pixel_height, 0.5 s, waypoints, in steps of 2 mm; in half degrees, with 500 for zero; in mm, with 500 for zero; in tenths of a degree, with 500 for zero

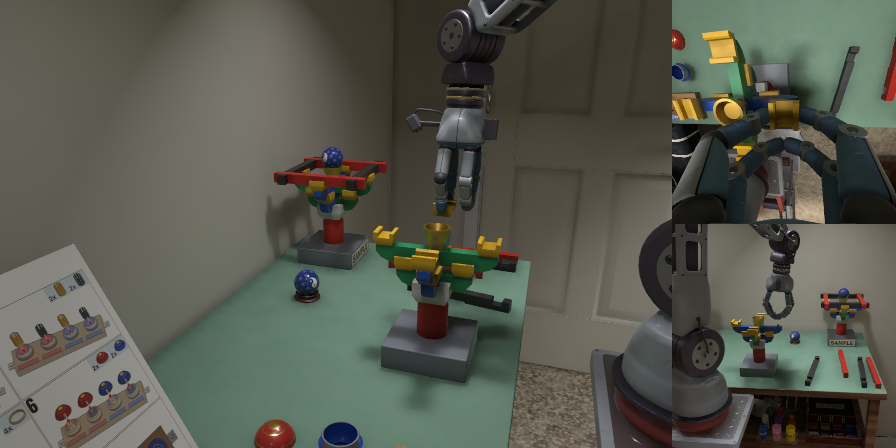R 188 249 837, -6 99 -11, 38 13 92, 26, tips 18 -20 146, 18 22 146, -18 6 141, -18 -6 141. Base. Camera 1263, -1 32 95, 100 2 0

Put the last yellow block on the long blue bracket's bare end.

R456209501500497499485t500517494i500475490m500495497r500506497 B500500500
